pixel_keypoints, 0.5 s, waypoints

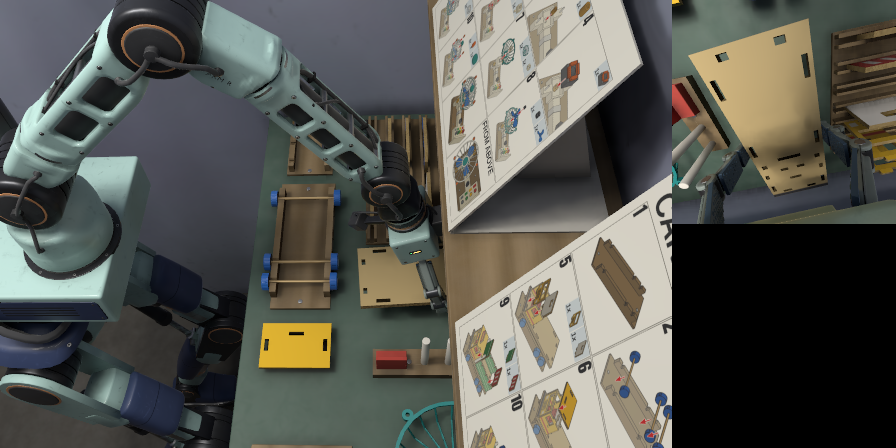R 169 81 1114, 37 52 77, -3 -82 57, 109. Base. Camera 1024, -7 -57 -82

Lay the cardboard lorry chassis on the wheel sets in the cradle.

R519500463561583484516508471 B500500500
